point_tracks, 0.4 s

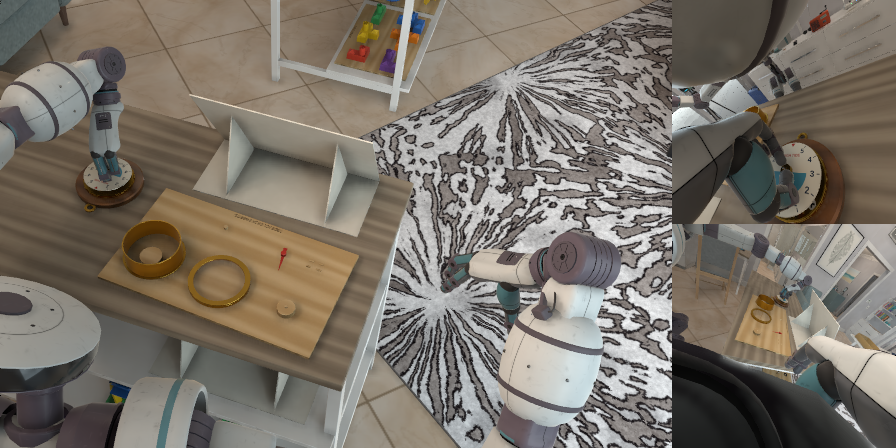R 263 148 1289, -7 65 76, -74 -55 40, 119, tips 21 -14 152, 30 130 154, 6 130 154. L -539 -122 1698, -4 68 73, -22 -72 66, 4, tips 30 -39 134, 28 -71 136, 9 -56 78. Base. Camera 2143, 6 -65 -76
0: (495.8, 265.0, 1.198)
1: (512.1, 328.0, 1.261)
2: (449.3, 282.6, 1.317)
3: (0.021, -0.014, 0.152)
4: (0.030, 0.130, 0.154)
5: (0.006, 0.130, 0.154)
10: (99.4, 133.0, 1.611)
11: (109.5, 168.6, 1.706)
12: (109.5, 175.4, 1.690)
13: (0.030, -0.039, 0.134)
14: (0.028, -0.071, 0.136)
15: (0.009, -0.056, 0.078)
base: (0.000, 0.000, 0.000)

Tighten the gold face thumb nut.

0: (495.6, 264.7, 1.198)
1: (511.8, 327.6, 1.262)
2: (449.0, 282.3, 1.317)
5: (0.006, 0.130, 0.155)
10: (99.0, 134.4, 1.615)
11: (108.9, 170.6, 1.709)
12: (107.8, 176.2, 1.695)
13: (0.027, -0.059, 0.124)
14: (0.031, -0.051, 0.123)
15: (0.009, -0.056, 0.079)
